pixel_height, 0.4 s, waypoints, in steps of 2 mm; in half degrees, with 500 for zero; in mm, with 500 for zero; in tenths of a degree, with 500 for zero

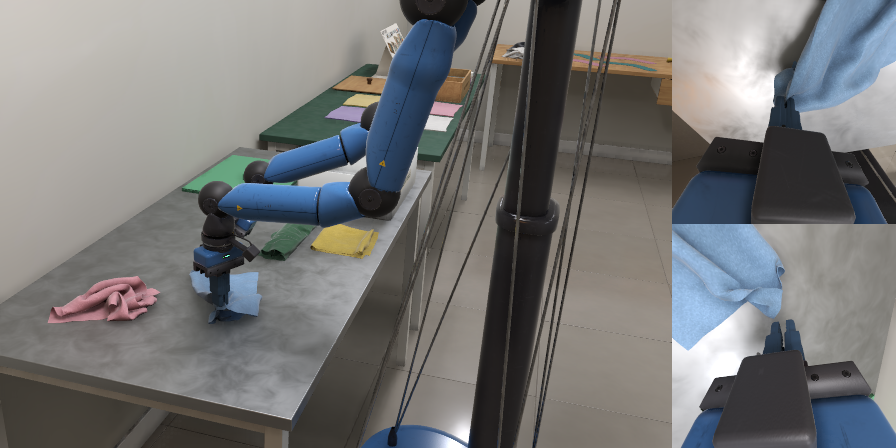R -269 767 1655, -47 88 -3, -84 -45 30, 8. L -216 741 1353, 0 100 0, 70 0 71, 2. Base. Camera 1612, 2 38 92, 100 -4 0

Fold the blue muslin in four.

R215249422500500500527 L220299435500490500498 B500500500
